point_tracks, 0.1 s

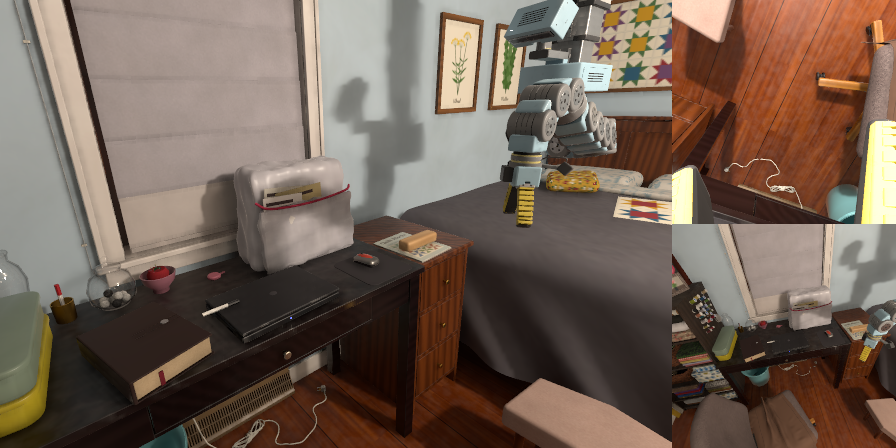R 439 -10 870, -1 95 30, -19 29 -94, 92. Base. Camera 596, -3 -95 -32
0: (522.7, 169.7, 0.834)
1: (508.5, 212.7, 0.922)
2: (521.5, 225.6, 0.817)
base: (0.000, 0.000, 0.000)

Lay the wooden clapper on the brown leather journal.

0: (523.0, 170.1, 0.835)
1: (508.7, 212.9, 0.924)
2: (521.7, 225.9, 0.819)
base: (-0.038, -0.001, 0.000)
